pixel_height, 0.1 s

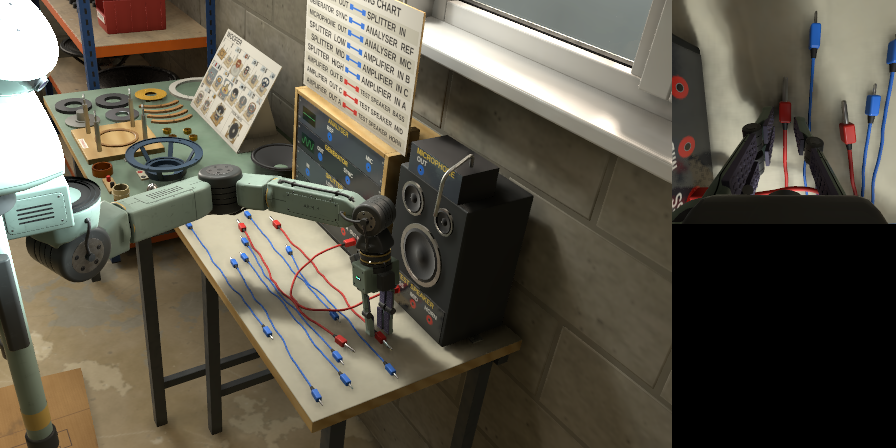R 149 926 1108, 11 98 -19, -86 0 -50, 24. Base. Camera 954, 4 52 85, 100 -7 0

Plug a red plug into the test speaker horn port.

R376326023 B500500500
